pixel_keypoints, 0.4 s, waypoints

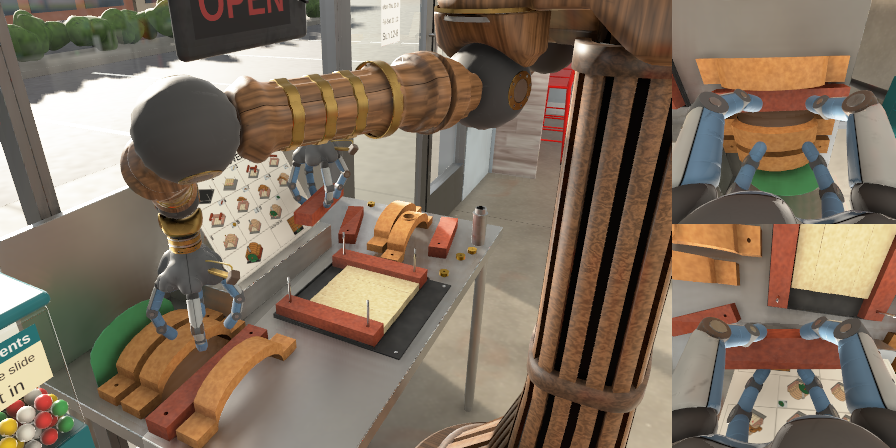R -44 -76 1473, 7 90 43, -92 22 -31, 73, tips 0 -46 178, 45 -1 178, -2 47 178, -47 2 178. L -271 204 1056, 4 90 43, 25 41 -88, 90, tips 0 55 179, 54 0 179, 0 -55 179, -55 1 179. Base. Camera 787, -4 -90 -43

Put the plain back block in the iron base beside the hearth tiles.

R475421439493482436465489444t500515494i481510493m511479492r521486491 L355574501366673503364628498t500500499i500500500m500500499r500500500 B500500500
